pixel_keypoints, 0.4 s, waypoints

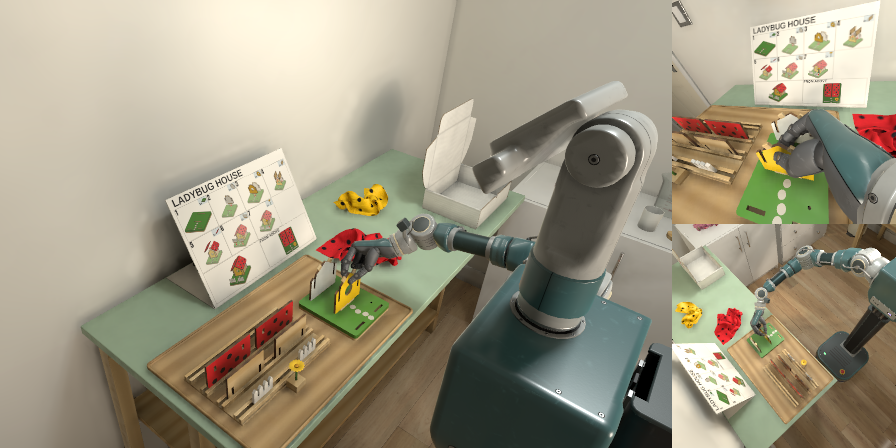R 33 136 1265, -52 85 -10, -77 -42 48, 0, tips 17 39 124, 21 54 125, 9 54 124, -10 43 56, -22 42 51. Base. Camera 903, 7 -84 -54

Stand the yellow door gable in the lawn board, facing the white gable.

R537525506515588505509582505t502530485i499484492m496486492r500500500l500500500 B500500500
